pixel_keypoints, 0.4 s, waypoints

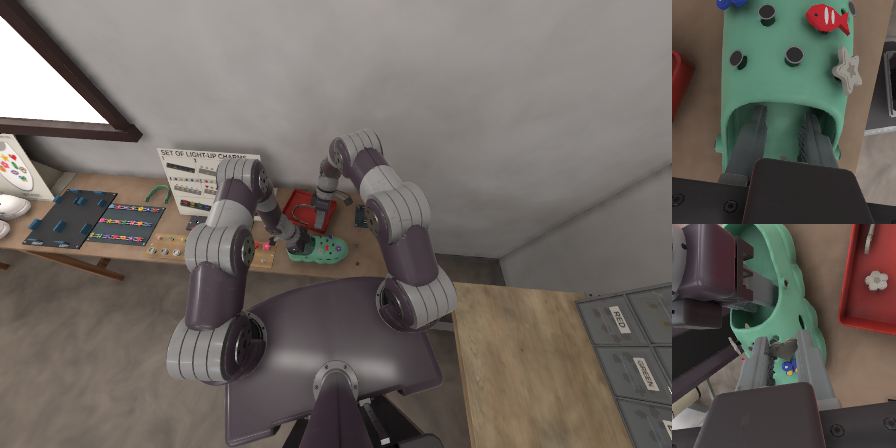R -65 -4 872, -21 79 57, 10 -57 82, 23. L -105 101 916, 42 47 78, -8 87 -48, 30. Base. Head -13 61. Camera 900, 0 -48 -87

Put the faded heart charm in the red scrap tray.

R480448546478482585480477556 L457517500473546496474525503 B500500500
